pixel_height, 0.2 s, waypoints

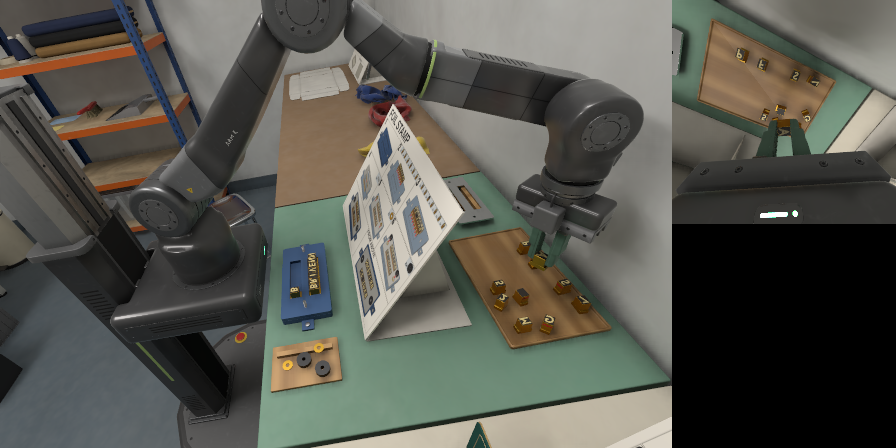R 280 416 383, 0 100 0, 59 0 -81, 17. Base. Camera 541, -9 62 78, 99 14 0

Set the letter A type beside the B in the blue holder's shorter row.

R533224186500490500483 B500500500
